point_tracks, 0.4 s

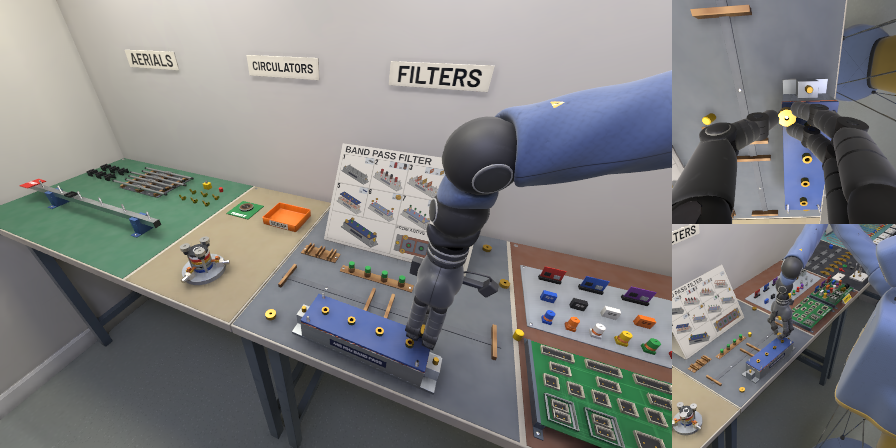R 174 197 576, 0 82 57, -50 50 -71, 11, tips 0 -18 176, 15 18 177, -15 14 177. Camera 577, 0 -82 -57
0: (437.4, 281.0, 0.507)
1: (427.3, 318.9, 0.587)
2: (422.7, 330.9, 0.565)
3: (0.000, -0.018, 0.176)
4: (0.015, 0.018, 0.177)
5: (-0.015, 0.014, 0.177)

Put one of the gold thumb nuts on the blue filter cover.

0: (439.4, 281.8, 0.506)
1: (431.1, 324.3, 0.577)
2: (421.9, 326.7, 0.573)
3: (0.000, -0.007, 0.172)
4: (0.015, 0.007, 0.173)
5: (-0.015, 0.007, 0.175)
